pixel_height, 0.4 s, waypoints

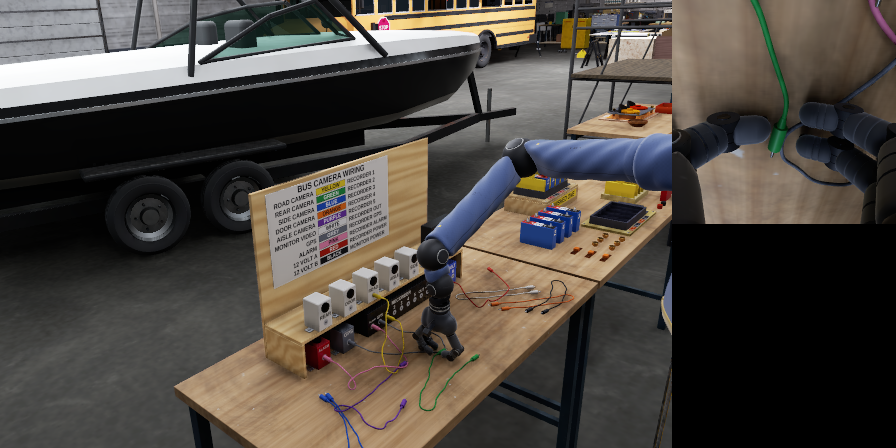R 267 1008 1515, 2 98 18, -75 -10 65, 22, tips 0 -23 158, 15 22 160, -15 22 160. Base. Camera 1012, -2 35 94, 100 5 0

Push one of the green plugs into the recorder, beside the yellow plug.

R437352005500500500485t500507500i500492500m500492500 B500500500
